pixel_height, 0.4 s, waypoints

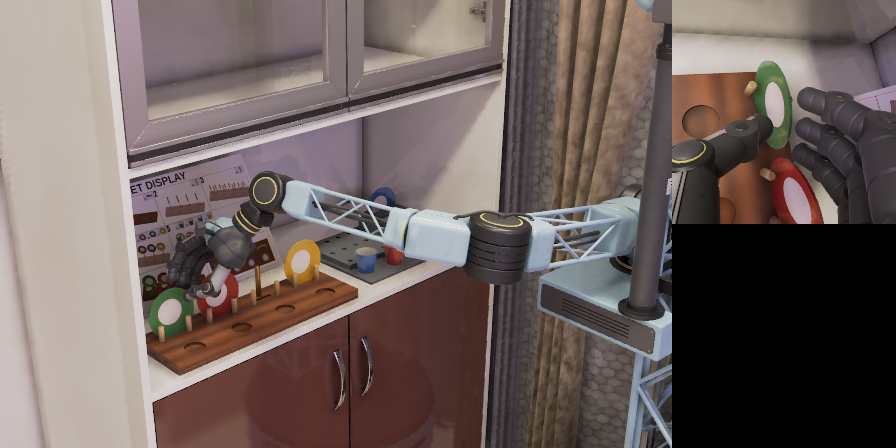R -321 839 1743, -69 73 -2, -42 -38 83, 20, tips 0 -23 176, 30 20 178, 0 21 178, -30 20 178. Camera 970, 0 37 93, 100 1 0

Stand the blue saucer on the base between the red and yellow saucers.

R197276148517503490499t500499500i500501500m500501500r500500500
